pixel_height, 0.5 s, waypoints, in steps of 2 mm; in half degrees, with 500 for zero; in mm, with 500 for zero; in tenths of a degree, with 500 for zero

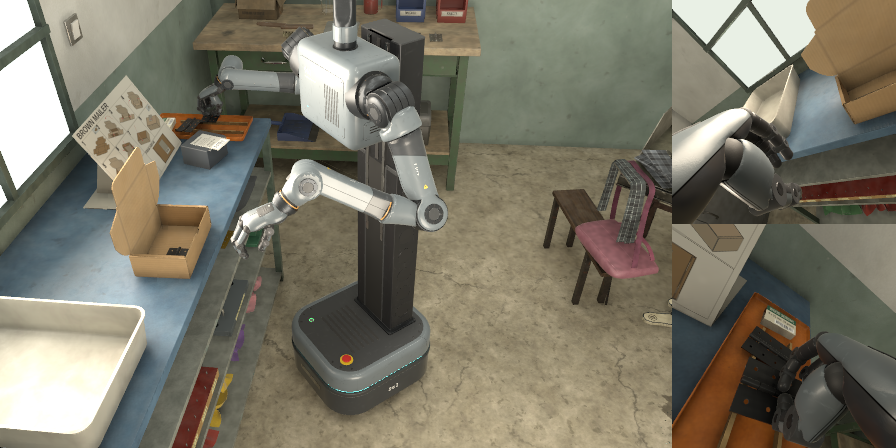R -496 1084 2094, 0 100 0, -94 0 33, 0, tips 17 35 108, 24 53 109, 6 44 64, -14 42 56. L -228 965 1169, -20 98 -7, 93 21 31, 29, tips 16 -24 124, 26 -69 124, 6 -70 124, -15 -70 121. Base. Camera 1981, -1 61 79, 100 2 0

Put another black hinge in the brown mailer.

R205104484t502511494i499489492m500500500r500500500 L252246508500500500501t499500500i500500500m500500500r500500500 B500500500
